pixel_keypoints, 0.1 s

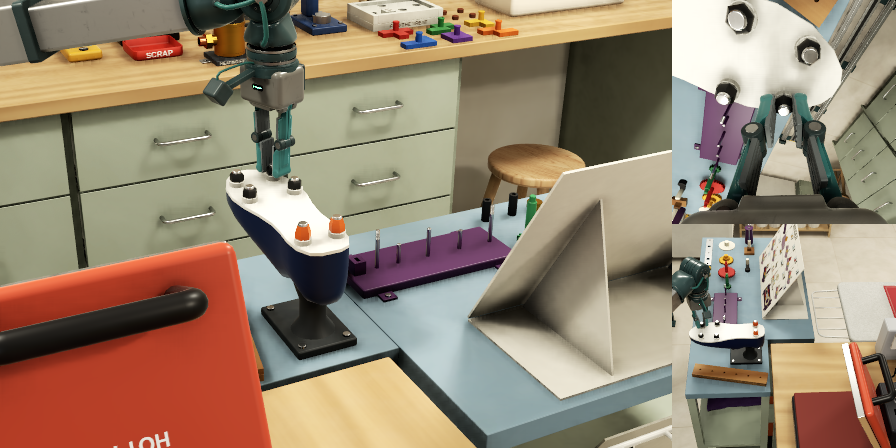R -83 -82 1302, -1 90 44, -76 -29 58, 15. Base. Camera 667, 1 -90 -44

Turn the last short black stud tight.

R435276500455416493419396507 B500500500
